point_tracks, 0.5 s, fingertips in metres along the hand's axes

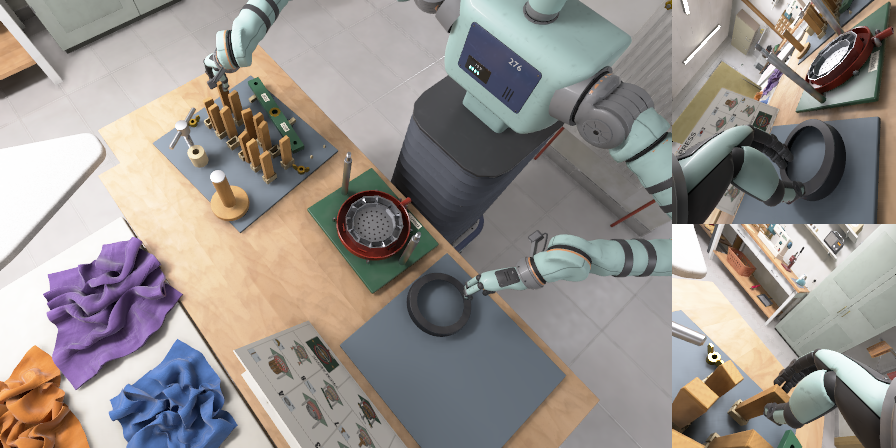R -302 -368 1054, -4 39 92, -69 -68 26, 22, tips 13 22 105, 20 57 106, 5 57 105. L 313 152 884, -13 53 84, 98 -6 19, 26, tips 12 -20 105, 20 -59 105, 5 -58 105. Base. Camera 952, 4 -40 -92
0: (208.3, 46.4, 0.944)
1: (224.8, 87.6, 1.048)
2: (215.0, 78.3, 1.059)
3 thumb: (0.013, 0.022, 0.105)
4 index: (0.020, 0.057, 0.106)
5 middle: (0.005, 0.057, 0.105)
10: (503.6, 268.1, 0.784)
11: (486.7, 290.8, 0.889)
12: (467.5, 292.7, 0.880)
13 thumb: (0.012, -0.020, 0.105)
14 index: (0.020, -0.059, 0.105)
15 middle: (0.005, -0.058, 0.105)
base: (0.000, 0.000, 0.000)

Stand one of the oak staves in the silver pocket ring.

0: (209.6, 49.5, 0.954)
1: (223.3, 87.6, 1.061)
2: (218.6, 83.3, 1.067)
3 thumb: (0.013, 0.031, 0.105)
4 index: (0.020, 0.046, 0.106)
5 middle: (0.005, 0.048, 0.105)
10: (503.6, 268.0, 0.784)
11: (486.7, 290.8, 0.889)
12: (467.5, 292.7, 0.880)
13 thumb: (0.013, -0.020, 0.105)
